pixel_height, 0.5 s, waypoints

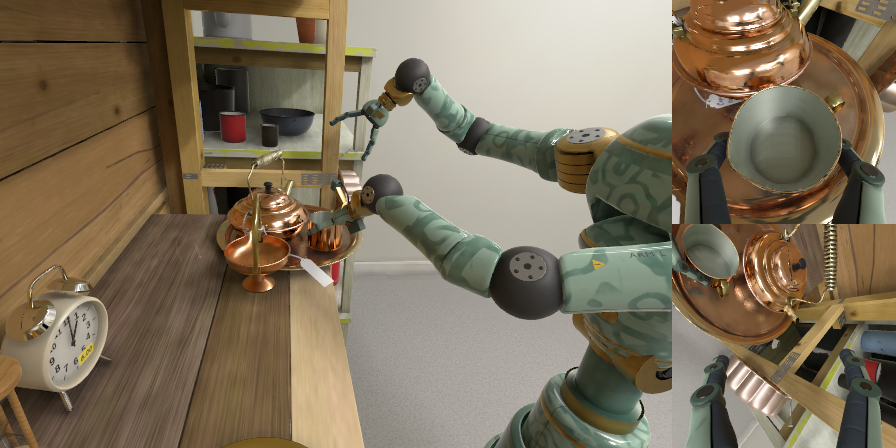R 38 174 791, -65 75 6, -71 -64 30, 83, tips 0 -50 96, 0 49 97. L -2 324 670, -52 64 56, 74 1 68, 62, tips 0 37 97, 0 -35 97. Camera 369, 2 43 90, 100 -6 0

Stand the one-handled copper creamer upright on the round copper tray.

R348138195500500500500t500500500i500501501 L324230037500500500502t500502500i500498500
